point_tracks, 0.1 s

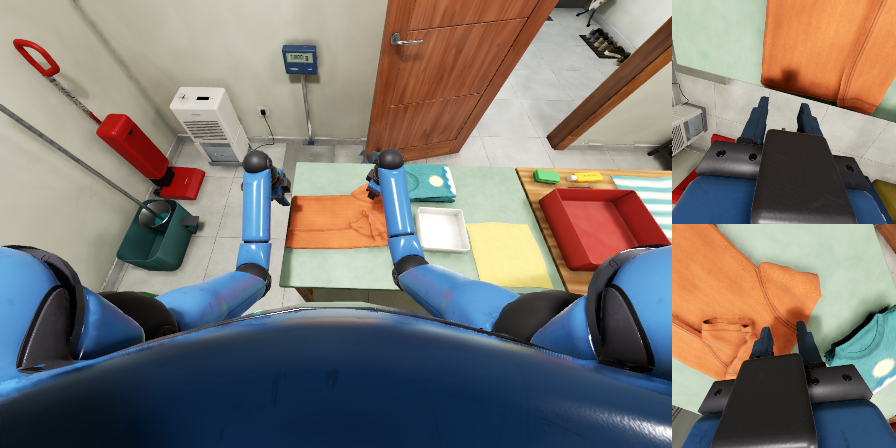R 147 -123 866, -3 25 97, 56 -80 23, 35. L -186 -100 839, 14 29 95, 1 95 -30, 43. Base. Head 0 63. Camera 1624, 0 -45 -89
0: (380.5, 176.9, 0.750)
1: (369.7, 196.6, 0.860)
2: (377.2, 185.5, 0.872)
10: (271.7, 180.7, 0.726)
11: (284.3, 203.8, 0.830)
12: (285.3, 188.3, 0.849)
base: (0.000, 0.000, 0.000)
head: (-0.001, 1.101)

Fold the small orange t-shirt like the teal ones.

0: (382.9, 174.7, 0.742)
1: (371.5, 194.6, 0.853)
2: (377.6, 181.8, 0.866)
10: (273.1, 178.5, 0.723)
11: (285.4, 201.3, 0.829)
12: (286.3, 185.5, 0.846)
head: (0.000, 1.101)
